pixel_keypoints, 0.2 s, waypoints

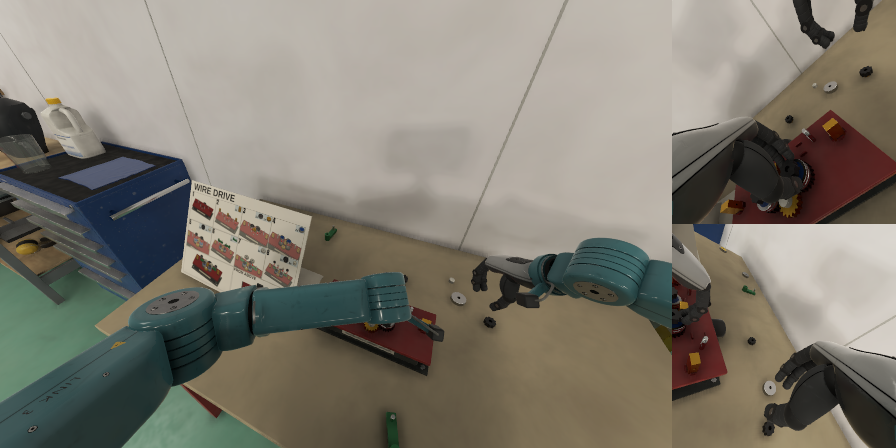R 329 155 517, 0 79 61, -11 -61 79, 32, tips 15 23 124, 24 71 125, 6 70 125. L 120 207 550, 0 79 61, -32 58 -75, 23, tips 16 -27 124, 24 -65 126, 6 -65 126. Base. Camera 600, 0 -79 -61

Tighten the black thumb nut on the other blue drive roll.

R674546502657623496641588506t500500500i500500500m500500500 L559582501548638518554627485t501485496i499509498m500509497 B500501500
